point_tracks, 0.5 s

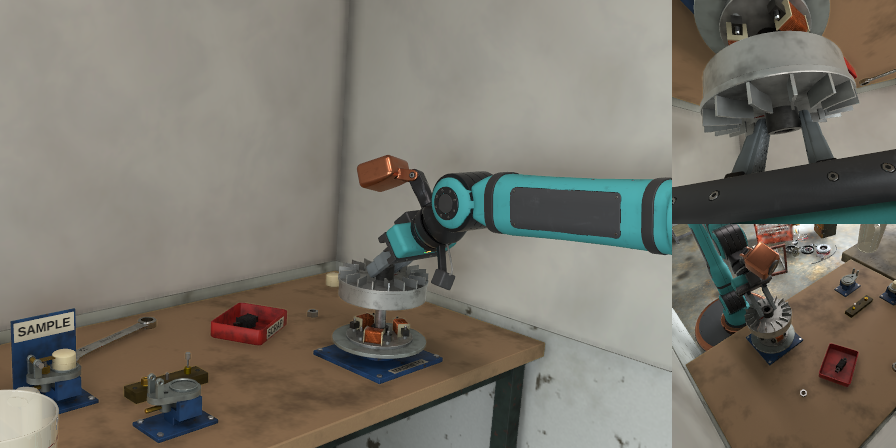R 79 70 1454, -50 46 73, -79 10 -60, 34. Camera 559, 5 -97 -23
0: (426.0, 232.7, 1.366)
1: (396.0, 264.0, 1.470)
2: (370.8, 268.3, 1.437)

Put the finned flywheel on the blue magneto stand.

0: (425.7, 241.4, 1.368)
1: (387.9, 273.3, 1.462)
2: (378.7, 275.0, 1.450)
